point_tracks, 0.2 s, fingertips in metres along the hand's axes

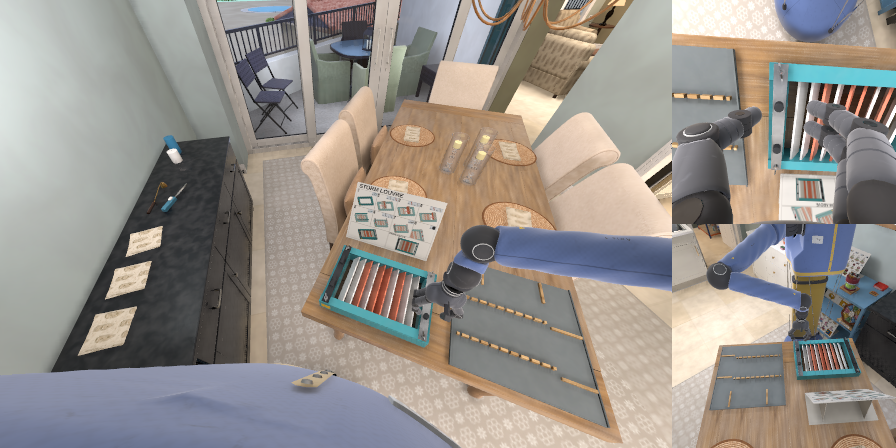R 330 300 785, 0 65 76, -93 -28 24, 58, tips 0 -41 177, 15 39 178, -15 40 178. Base. Camera 976, -1 -65 -76
0: (443.0, 295.6, 0.695)
1: (442.5, 314.1, 0.776)
2: (419.1, 305.8, 0.795)
3 thumb: (0.000, -0.041, 0.177)
4 index: (0.015, 0.039, 0.178)
5 middle: (-0.015, 0.040, 0.178)
base: (0.000, 0.000, 0.000)

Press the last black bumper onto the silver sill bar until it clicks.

0: (440.1, 297.5, 0.653)
1: (440.4, 317.1, 0.734)
2: (415.2, 308.0, 0.754)
3 thumb: (0.000, -0.042, 0.176)
4 index: (0.015, 0.040, 0.178)
